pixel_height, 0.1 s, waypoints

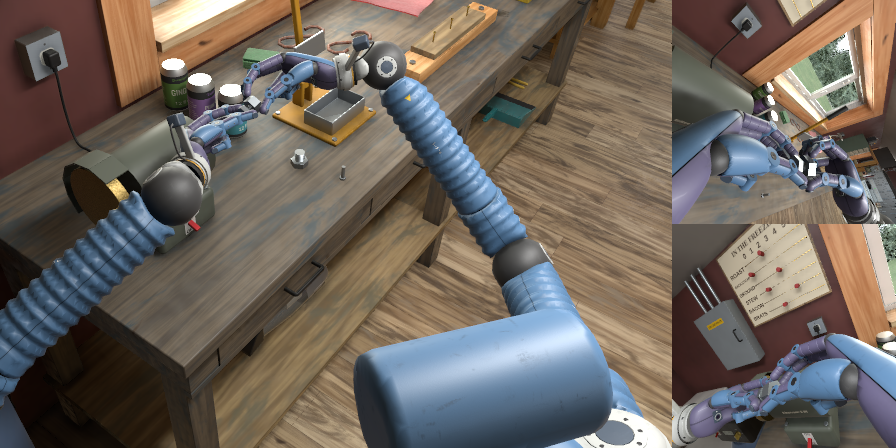R -92 633 961, -66 28 -70, -74 -12 66, 27, tips 15 23 145, 24 65 143, 6 66 143, -9 36 57. L -118 646 933, 70 -9 70, 63 -38 -68, 20, tips 15 -26 145, 24 -63 143, 6 -60 142, -10 -36 57. Camera 964, 4 69 72, 100 -6 0

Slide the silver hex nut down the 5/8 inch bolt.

R272088342500502500520t500487500i500510500m500510500r500497507 L245115316500500500486t503472497i497517494m499513493r500500500
